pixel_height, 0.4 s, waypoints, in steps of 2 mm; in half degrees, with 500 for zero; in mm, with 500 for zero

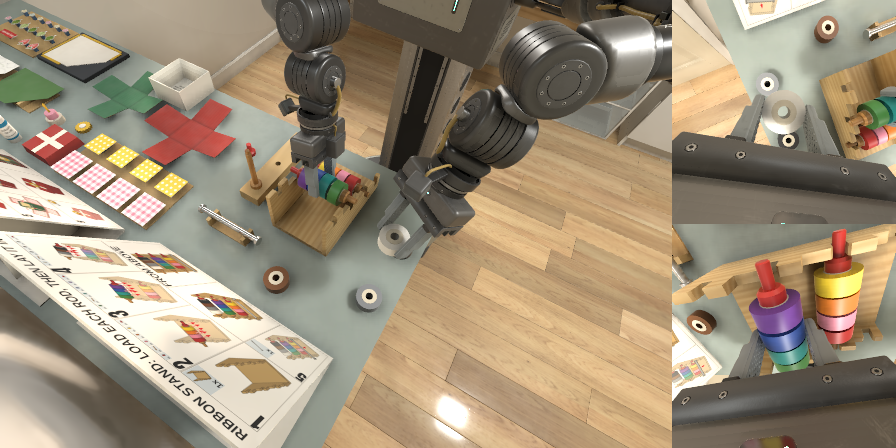R -10 521 426, 6 97 -24, 52 17 83, 48. L 108 454 266, -41 89 -19, -41 1 91, 47. Camera 1437, 3 84 53, 100 -3 0

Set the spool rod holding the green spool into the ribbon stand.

R321188448500500500490 L394236491500500500492
